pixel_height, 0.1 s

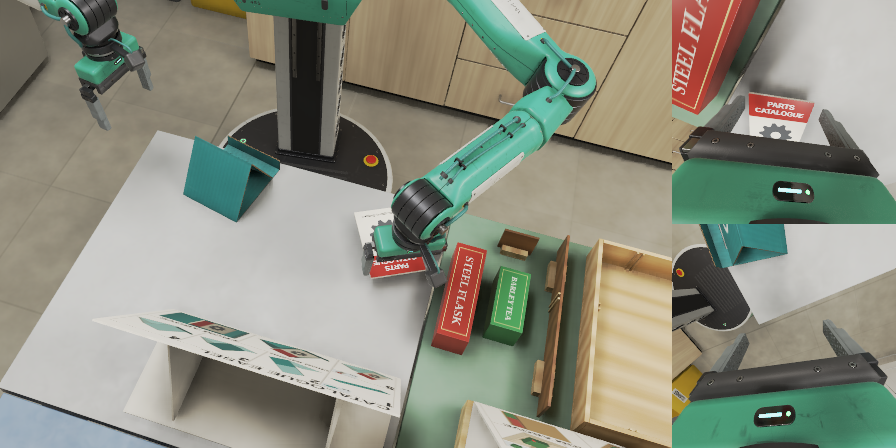R -349 883 851, 8 100 -5, -49 0 -87, 110. L 161 993 583, -3 99 12, -98 -1 -18, 110. Base. Camera 1053, 4 83 56, 100 -5 0

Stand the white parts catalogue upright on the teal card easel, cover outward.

R125102171 L398263061 B500500500
